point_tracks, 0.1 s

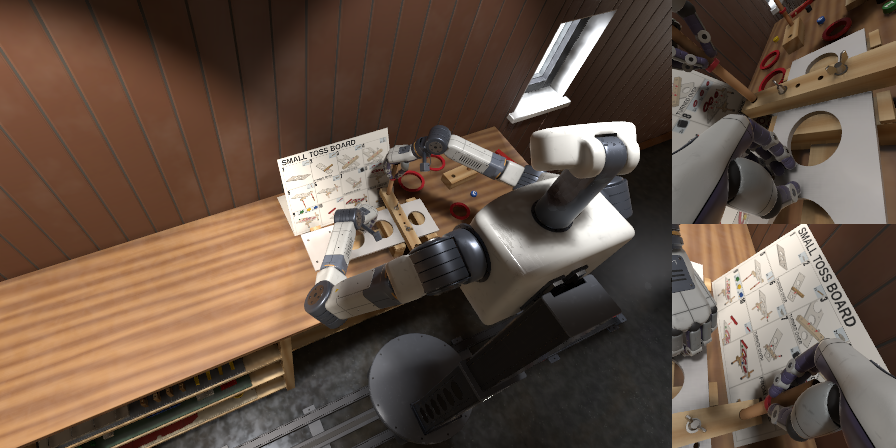R 202 -174 1511, -7 54 84, -96 -27 10, 7, tips 15 35 124, 24 54 125, 6 59 125, -10 42 56, -22 42 51. L 111 11 1533, 0 47 88, -59 71 -38, 13, tips 15 -33 124, 21 -61 126, 4 -61 125, -13 -62 122, -27 -64 109. Base. Camera 1362, 6 -54 -84
0: (399.0, 150.3, 1.410)
1: (396.1, 174.5, 1.510)
2: (388.8, 172.6, 1.512)
3: (0.015, 0.035, 0.124)
4: (0.024, 0.054, 0.125)
5: (0.006, 0.059, 0.125)
6: (-0.010, 0.042, 0.056)
7: (-0.022, 0.042, 0.051)
10: (368.4, 209.5, 1.426)
11: (363.4, 229.5, 1.526)
12: (368.7, 222.8, 1.539)
13: (0.015, -0.033, 0.124)
14: (0.021, -0.061, 0.126)
15: (0.004, -0.061, 0.125)
16: (-0.013, -0.062, 0.122)
17: (-0.027, -0.064, 0.109)
base: (0.000, 0.000, 0.000)

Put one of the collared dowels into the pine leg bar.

0: (398.1, 151.2, 1.416)
1: (394.4, 175.1, 1.515)
2: (388.9, 173.7, 1.517)
3: (0.016, 0.044, 0.121)
4: (0.023, 0.049, 0.124)
5: (0.006, 0.054, 0.123)
6: (-0.010, 0.042, 0.057)
10: (367.9, 211.4, 1.434)
11: (362.5, 232.0, 1.532)
12: (368.8, 224.0, 1.547)
13: (0.014, -0.026, 0.126)
14: (0.021, -0.061, 0.125)
15: (0.004, -0.061, 0.124)
